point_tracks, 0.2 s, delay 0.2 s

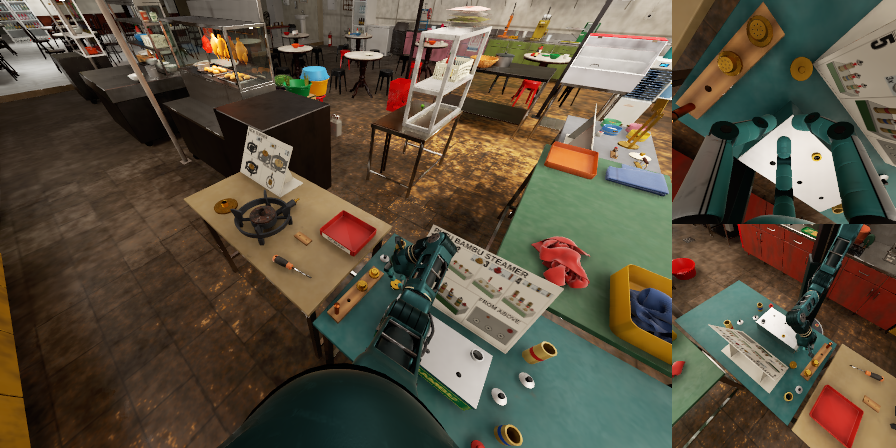R 229 204 818, 0 69 72, 92 29 -27, 22, tips 0 -19 153, 17 10 152, -17 10 152. Base. Camera 898, 0 -69 -72
0: (405.4, 259.9, 0.731)
1: (392.1, 276.8, 0.823)
2: (403.7, 280.9, 0.812)
3: (0.000, -0.019, 0.153)
4: (0.017, 0.010, 0.152)
5: (-0.017, 0.010, 0.152)
base: (0.000, 0.000, 0.000)

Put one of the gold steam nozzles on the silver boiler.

0: (405.7, 258.2, 0.748)
1: (388.6, 272.2, 0.848)
2: (408.1, 281.2, 0.823)
3: (0.000, -0.039, 0.153)
4: (0.034, 0.019, 0.152)
5: (-0.034, 0.019, 0.152)
